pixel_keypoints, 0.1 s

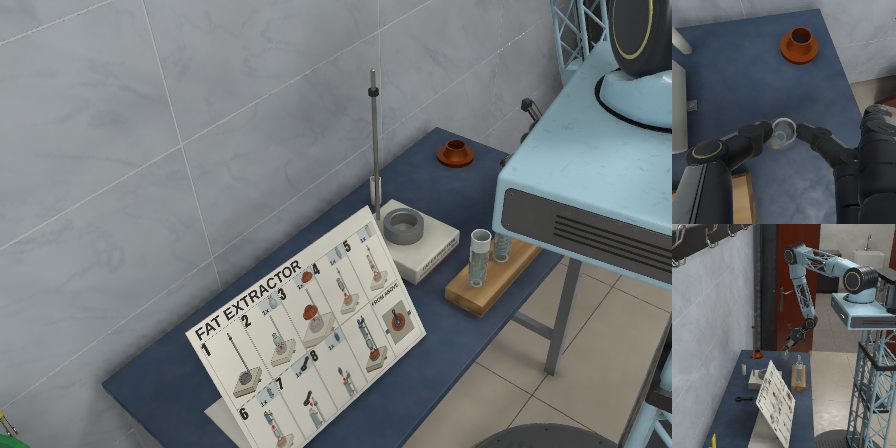R 425 -145 1507, -27 29 92, 83 -40 38, 22, tips 0 -24 175, 30 103 173, 0 22 177, -30 103 173. Camera 1033, -7 -76 -65

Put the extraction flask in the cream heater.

R706373495672407497680400494t500525489i500506496m500461480r500506496
